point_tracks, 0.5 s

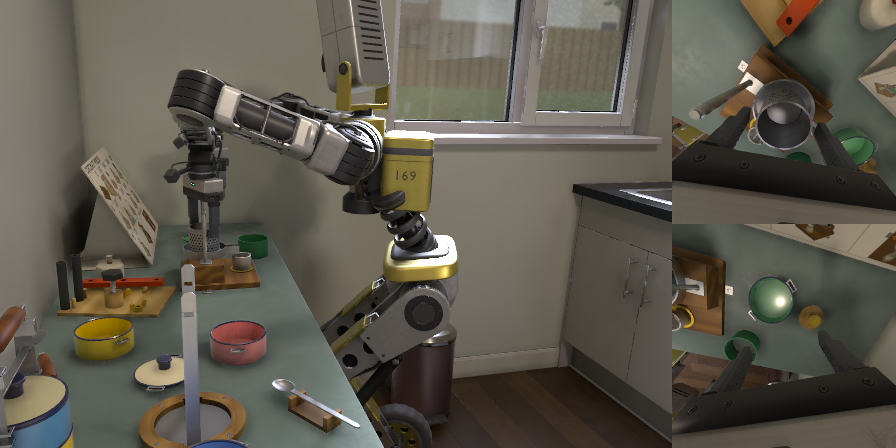R -340 -91 1540, -3 97 24, -67 -20 72, 91. L -309 10 1318, -3 97 24, -64 -20 74, 90. Base. Camera 465, 3 -97 -25
0: (209.4, 145.4, 1.511)
1: (221.1, 192.8, 1.500)
2: (200.5, 186.4, 1.580)
10: (201.4, 176.3, 1.289)
11: (192.3, 222.5, 1.359)
12: (214.1, 232.2, 1.277)
base: (0.000, 0.000, 0.000)

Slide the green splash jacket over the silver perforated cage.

0: (212.5, 147.5, 1.508)
1: (225.2, 195.3, 1.494)
2: (202.5, 188.2, 1.581)
10: (201.2, 171.5, 1.286)
11: (192.2, 218.0, 1.356)
12: (214.0, 227.4, 1.274)
